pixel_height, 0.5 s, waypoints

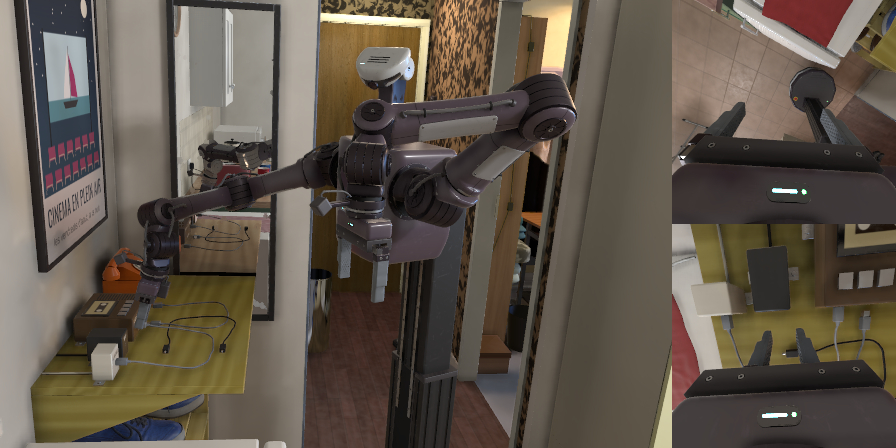R -462 639 1353, -26 97 -4, -11 1 99, 34. L 59 357 945, 0 100 0, -45 0 89, 110. Base. Camera 732, 1 26 97, 100 -5 0

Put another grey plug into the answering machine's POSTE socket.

R155302069502498496500 L359281376 B500500500
